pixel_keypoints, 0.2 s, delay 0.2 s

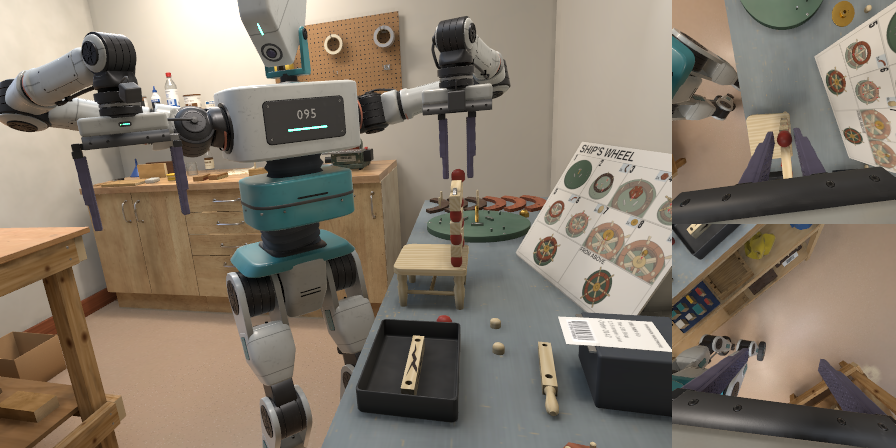R -330 -16 750, 9 96 25, -87 20 -44, 128. L 248 -106 893, 9 96 25, 96 -2 -26, 36. Base. Camera 392, -9 -96 -25

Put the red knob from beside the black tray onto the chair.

R293379500 L616279450633373460601378443 B500500500
